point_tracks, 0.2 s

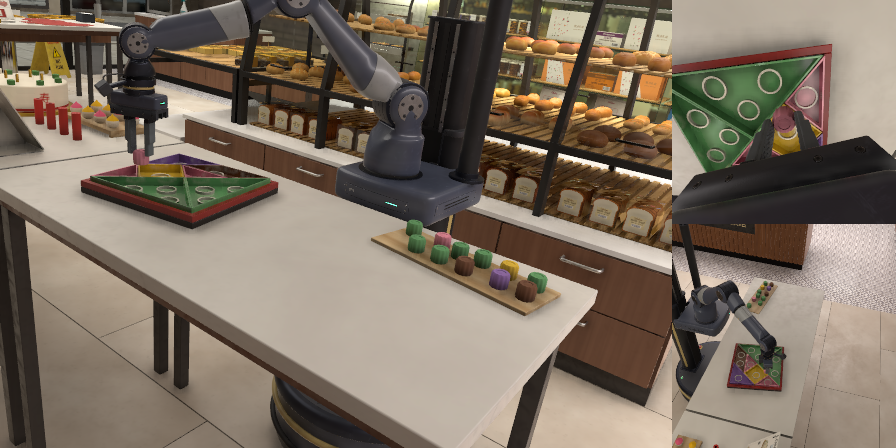R -423 -163 1253, -10 92 37, -95 -20 25, 32. Base. Camera 1269, 11 -93 -36
0: (137.9, 91.9, 1.208)
1: (150.0, 149.8, 1.246)
2: (129.3, 145.9, 1.259)
base: (0.000, 0.000, 0.000)

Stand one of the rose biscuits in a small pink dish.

0: (123.8, 93.3, 1.219)
1: (134.8, 150.6, 1.258)
2: (116.3, 146.9, 1.269)
